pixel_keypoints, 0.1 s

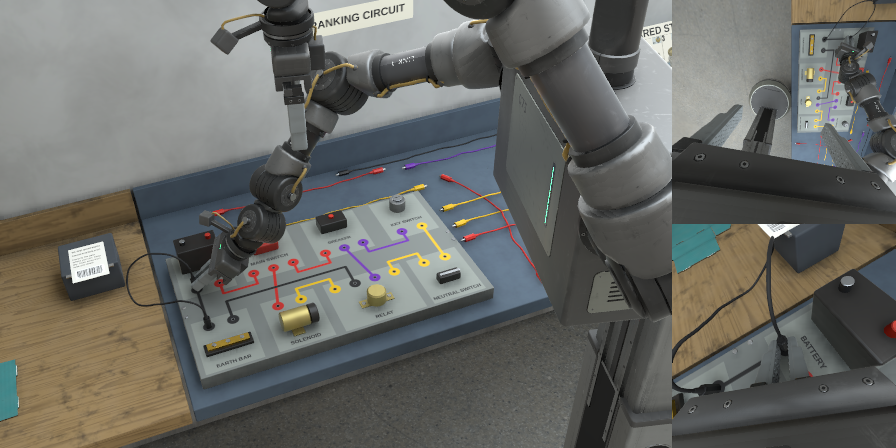R -289 120 1595, -68 58 45, 0 -62 79, 13. L -55 -148 1055, 5 78 63, -10 -62 78, 110. Base. Camera 1135, -5 -78 -63

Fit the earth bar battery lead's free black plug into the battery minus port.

R398540503363592507364583500 L451221501 B500500500
